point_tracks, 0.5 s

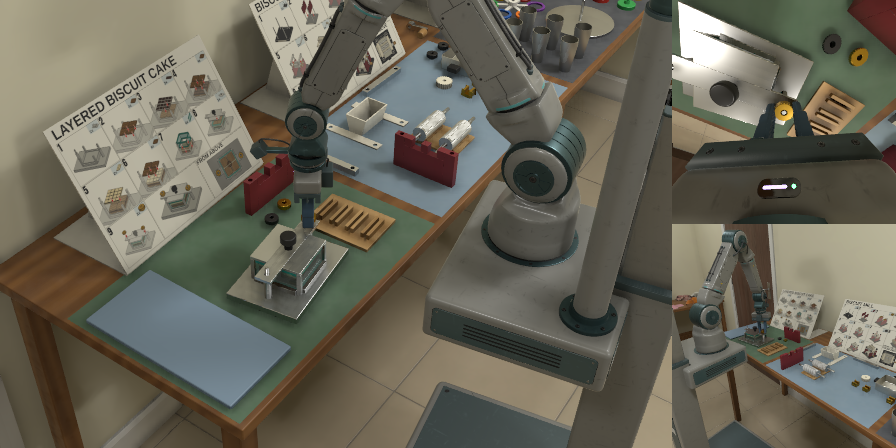R -51 -15 1719, -1 77 64, 0 -64 77, 24. Base. Camera 1982, 1 -77 -64
0: (306.9, 162.3, 1.642)
1: (307.0, 222.4, 1.702)
2: (307.5, 207.1, 1.736)
base: (0.000, 0.000, 0.000)

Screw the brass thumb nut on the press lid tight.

0: (307.3, 162.8, 1.641)
1: (300.5, 217.6, 1.713)
2: (315.0, 212.6, 1.724)
